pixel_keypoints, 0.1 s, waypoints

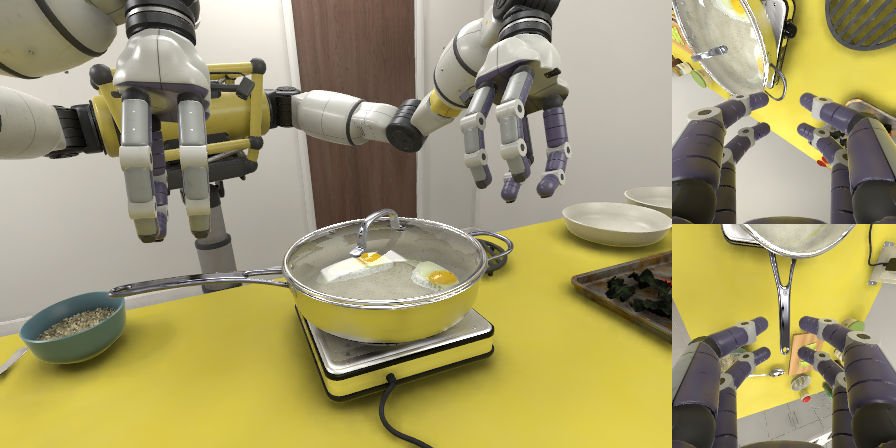R -209 -3 490, 8 100 -1, 32 -3 -95, 50, tips 29 -38 235, 29 37 234, -29 37 234, -29 -38 235. L 280 -72 584, -16 96 -22, 78 26 56, 50, tips 29 38 235, 29 -38 235, -29 -38 235, -29 38 235. Camera 373, -9 -94 -34

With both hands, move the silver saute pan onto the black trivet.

R334363501343498496339497505t500502500i500500500m500500500r500502500 L681330500688444502664420497t500498500i500501500m500501500r500499500
